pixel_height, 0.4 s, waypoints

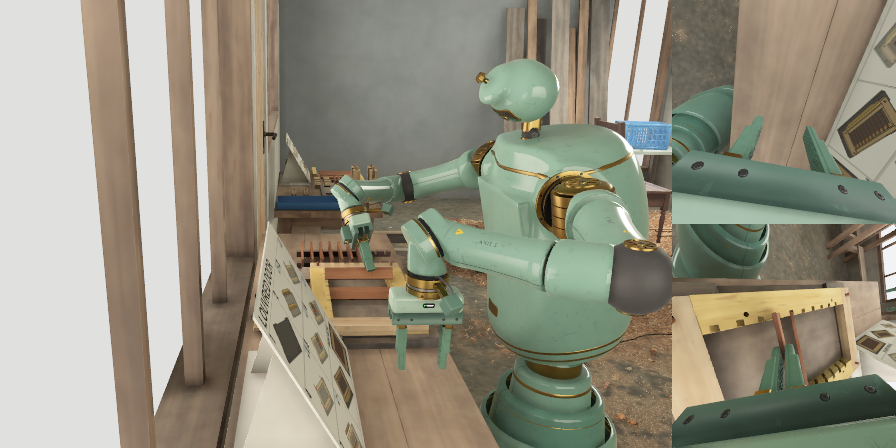R 92 483 1352, 26 75 -61, 5 -64 -77, 5. L 149 469 868, 0 100 0, -100 0 -7, 56. Base. Camera 553, 1 27 96, 100 -2 0

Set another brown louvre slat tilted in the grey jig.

R369274055500500500495 L421359084500500500500 B500500500
